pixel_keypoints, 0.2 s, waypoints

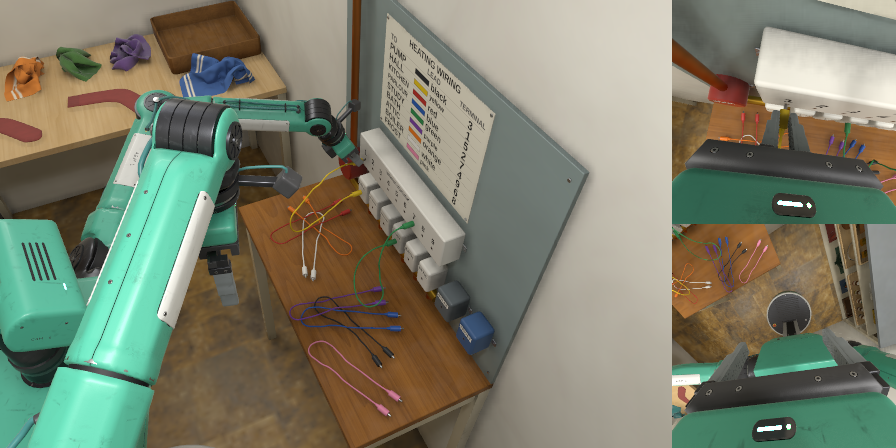R -143 47 733, 1 67 74, 16 73 -66, 110. L 57 -178 1520, 50 40 77, 41 67 -61, 14. Base. Camera 2110, -1 -67 -74

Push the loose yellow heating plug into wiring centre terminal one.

R379456502393498502396612502 L502365500525402503522395497 B500500500
